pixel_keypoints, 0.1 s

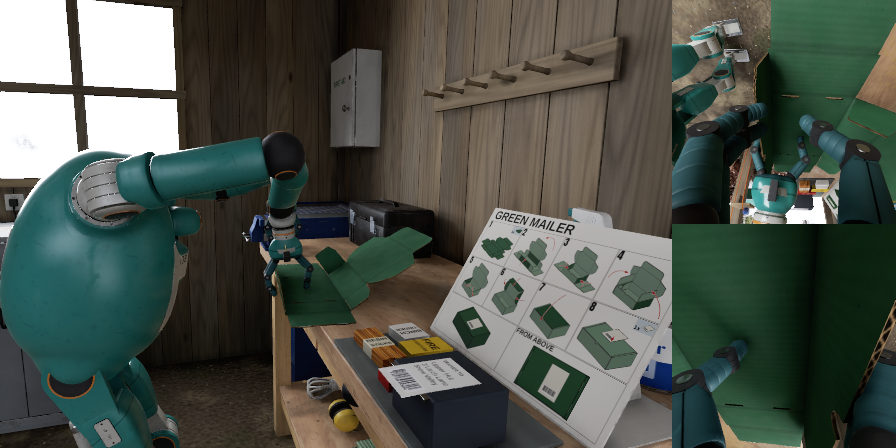R -128 175 1200, 7 96 29, -98 13 -18, 74, tips 0 -47 145, 12 44 146, -12 44 146. L -165 53 1353, 6 98 -18, 98 -2 20, 32, tips 0 25 146, 12 -24 146, -12 -24 147. Base. Camera 375, 1 -99 -16

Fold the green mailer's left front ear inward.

R450537501467595499438600501t500507500i500500500m500500500 L446468501454523500441524502t500500500i500500500m500500500 B500500500
